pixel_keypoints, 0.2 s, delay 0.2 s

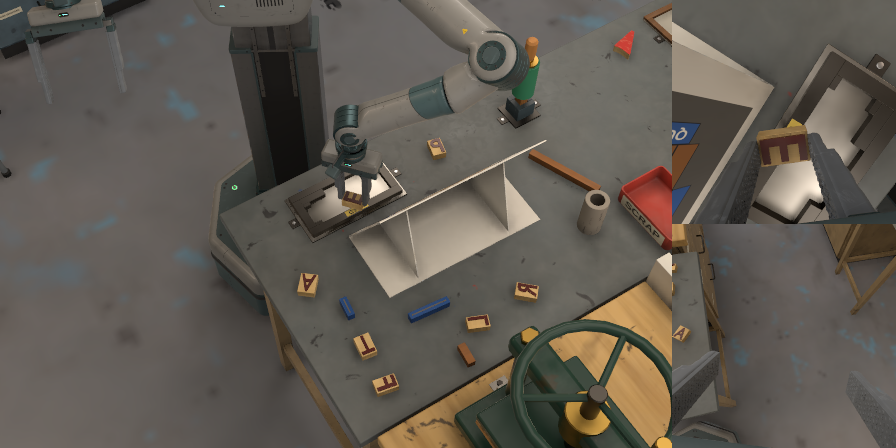R -479 -254 1718, 12 90 42, -99 16 -4, 128. L 42 -66 2109, 4 55 84, -94 -27 22, 49. Base. Camera 2682, -5 -54 -84

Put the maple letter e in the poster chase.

R235208500289292500212309500 L535380518528415520543438515 B500500500
